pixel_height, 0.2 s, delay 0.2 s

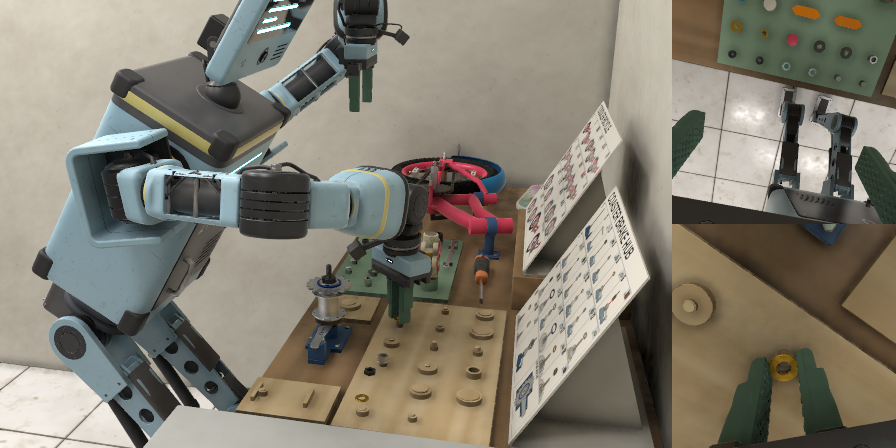R 109 592 1271, 0 100 0, -54 0 84, 20. L 51 273 1642, 0 100 0, -25 0 -97, 110. Base. Camera 627, 0 32 95, 100 1 0

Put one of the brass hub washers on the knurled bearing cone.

R381281099500500500480 L360100354 B500500500
